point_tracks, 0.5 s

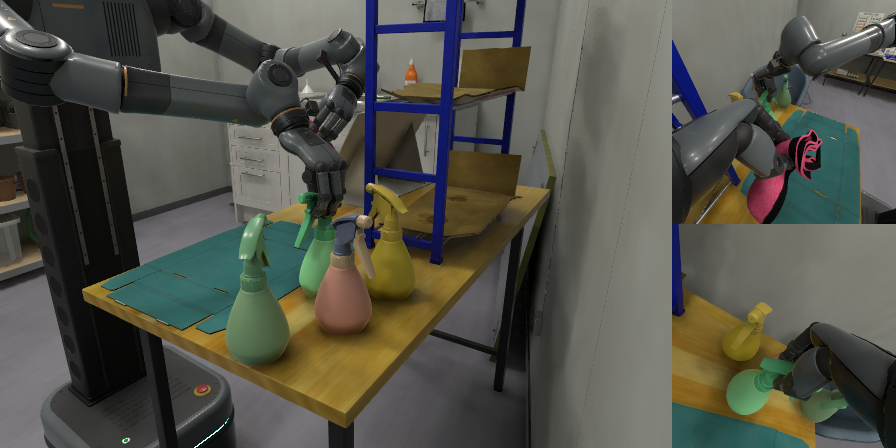R -20 -30 810, 1 94 34, 72 23 -65, 11, tips 15 30 124, 24 57 126, 6 58 125, -14 58 121. L -55 -195 1035, -62 77 15, -19 -33 92, 6, tips 12 -27 123, 24 -48 124, 6 -50 126, -12 -46 120. Base. Camera 413, -1 -94 -34
0: (322.5, 135.4, 0.769)
1: (317.3, 203.6, 0.820)
2: (329.9, 207.4, 0.800)
3: (0.015, 0.030, 0.124)
4: (0.024, 0.057, 0.126)
5: (0.006, 0.058, 0.125)
6: (-0.014, 0.058, 0.121)
10: (344.1, 89.8, 1.017)
11: (309.2, 133.2, 1.047)
12: (310.8, 135.1, 1.023)
13: (0.012, -0.027, 0.123)
14: (0.024, -0.048, 0.124)
15: (0.006, -0.050, 0.126)
16: (-0.012, -0.046, 0.120)
base: (0.000, 0.000, 0.000)

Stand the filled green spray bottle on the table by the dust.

0: (322.6, 135.5, 0.769)
1: (316.1, 203.3, 0.823)
2: (331.4, 207.8, 0.798)
3: (0.015, 0.027, 0.124)
4: (0.025, 0.061, 0.126)
5: (0.006, 0.062, 0.126)
6: (-0.014, 0.062, 0.121)
10: (344.1, 89.8, 1.017)
11: (309.3, 133.4, 1.044)
12: (310.6, 134.9, 1.026)
13: (0.021, -0.063, 0.108)
14: (0.022, -0.027, 0.113)
15: (0.006, -0.037, 0.118)
16: (-0.012, -0.044, 0.119)
